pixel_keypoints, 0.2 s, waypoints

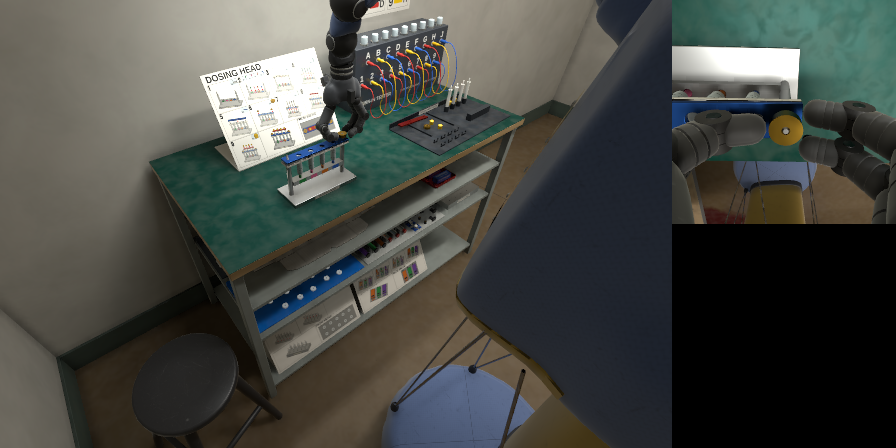R 17 -258 1055, 1 73 69, 81 -41 42, 26, tips 0 -25 159, 15 23 160, -15 23 160. Base. Camera 1474, -1 -73 -68

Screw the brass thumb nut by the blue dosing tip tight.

R505309500501375493510363507t500499500i500500500m500500500 B500500500
